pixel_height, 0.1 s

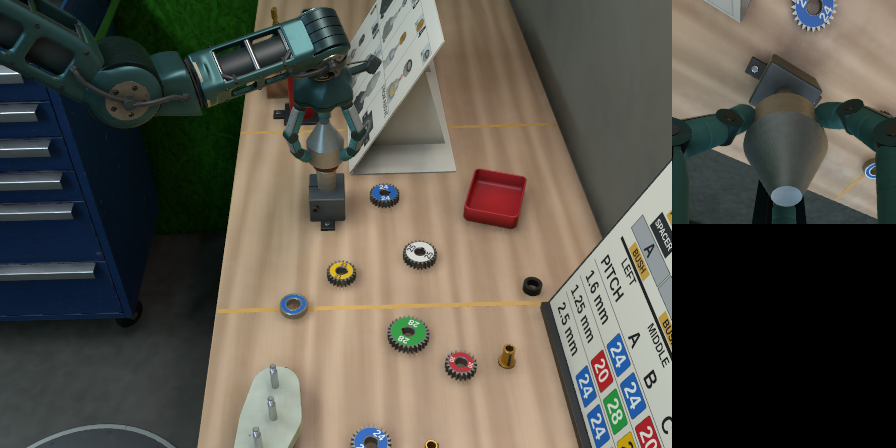R -37 725 955, -1 100 0, 3 0 -100, 52, tips 0 -33 152, 30 18 152, -30 17 152. Base. Camera 858, -2 68 73, 100 3 0

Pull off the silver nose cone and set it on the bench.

R323139145500500500485t500535482i457475471m543476471 B500500500
